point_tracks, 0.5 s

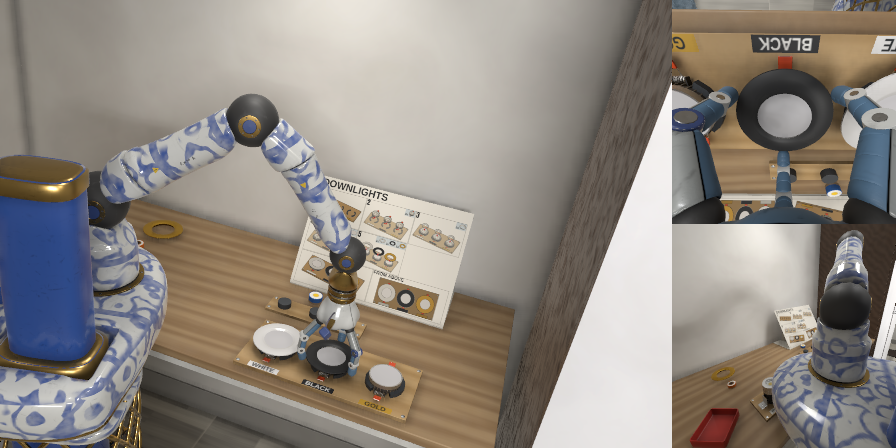R -8 283 1344, -13 88 45, -65 -42 63, 112, tips 0 -64 147, 57 32 147, -55 31 147. Base. Camera 899, 13 -88 -45
0: (338.5, 307.2, 1.289)
1: (351.6, 369.2, 1.302)
2: (312.4, 335.9, 1.385)
3: (0.000, -0.064, 0.147)
4: (0.057, 0.032, 0.147)
5: (-0.055, 0.031, 0.147)
base: (0.000, 0.000, 0.000)

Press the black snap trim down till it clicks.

0: (338.6, 306.7, 1.289)
1: (352.4, 369.3, 1.300)
2: (311.9, 335.0, 1.386)
3: (0.000, -0.067, 0.147)
4: (0.057, 0.033, 0.147)
5: (-0.057, 0.033, 0.147)
